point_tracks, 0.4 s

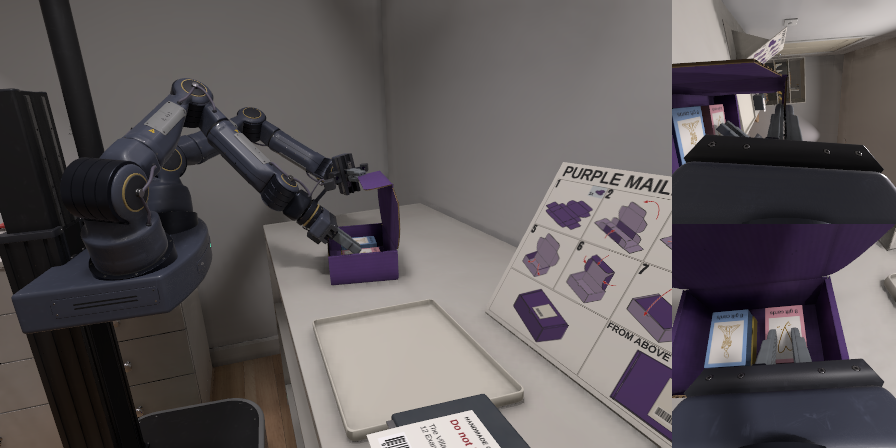R 46 57 975, 79 58 20, 4 28 -96, 20. L 68 -128 1065, 41 16 -90, -25 -93 -28, 2. Base. Camera 387, -8 -96 -28
0: (314.5, 217.4, 0.950)
1: (353.2, 243.7, 0.994)
2: (354.7, 249.2, 0.955)
10: (341.4, 172.7, 1.173)
11: (359.5, 170.8, 1.062)
12: (361.4, 178.8, 1.068)
base: (0.000, 0.000, 0.000)

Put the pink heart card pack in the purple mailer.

0: (315.2, 220.2, 0.951)
1: (353.3, 247.2, 0.995)
2: (354.7, 252.7, 0.956)
10: (353.2, 189.9, 1.189)
11: (364.4, 182.7, 1.071)
12: (370.2, 187.4, 1.075)
